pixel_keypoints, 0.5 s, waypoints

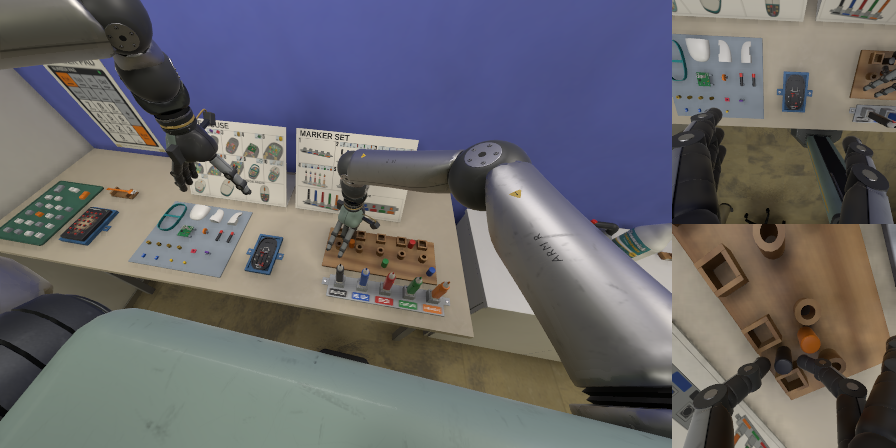R 54 29 794, 1 58 81, -58 67 -47, 29, tips 0 -24 145, 23 102 129, 0 22 147, -23 103 129. L -286 -95 532, 0 58 81, 98 17 -12, 126, tips 0 76 145, 23 -74 147, 0 -74 147, -23 -74 147. Base. Camera 706, 0 -58 -81

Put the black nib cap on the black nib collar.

R516480501517506498511517505t500505500i500501500m500495500r500500501 L353372500 B500500500
